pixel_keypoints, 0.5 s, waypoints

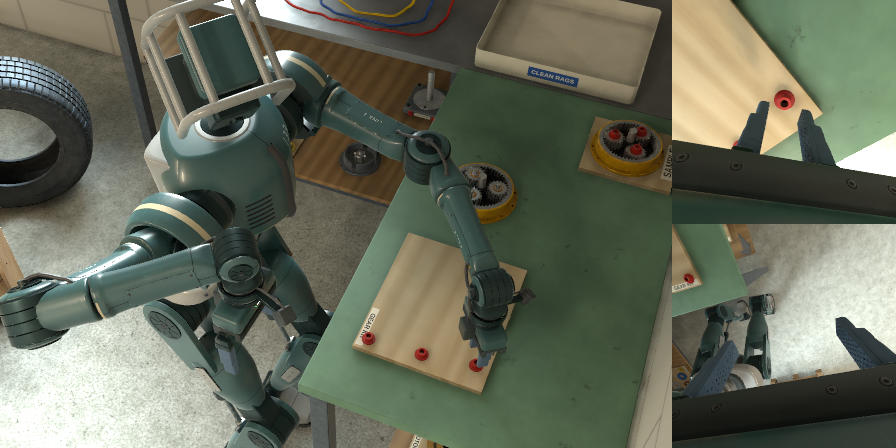R -136 178 1382, 2 65 76, -43 69 -58, 110. L 274 245 1674, 1 64 77, 22 75 -63, 34. Base. Camera 1500, -2 -65 -76

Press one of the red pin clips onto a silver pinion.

R407600500 L647645510644714509636679509 B500500500
